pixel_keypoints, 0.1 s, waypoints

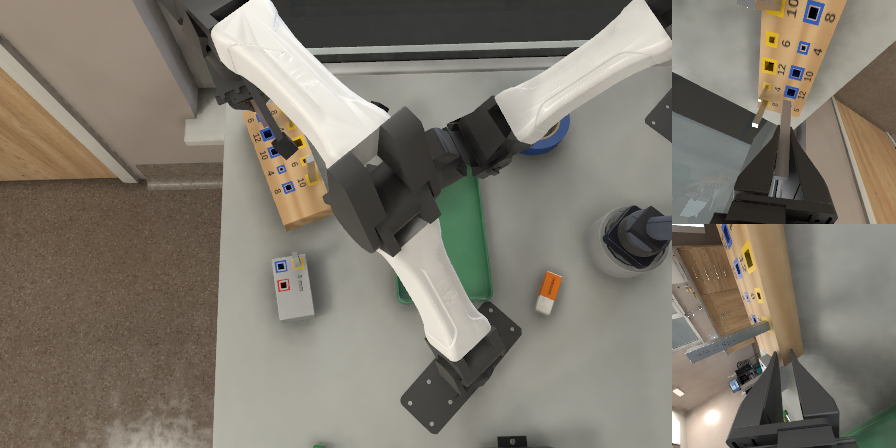R -4 -41 825, -75 45 48, 55 4 83, 17. L -113 -172 787, -2 -2 100, -93 37 -1, 11. Camera 812, -1 -29 -96

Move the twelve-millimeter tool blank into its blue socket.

R560398500491457503503460498 L409300507416333506429324506
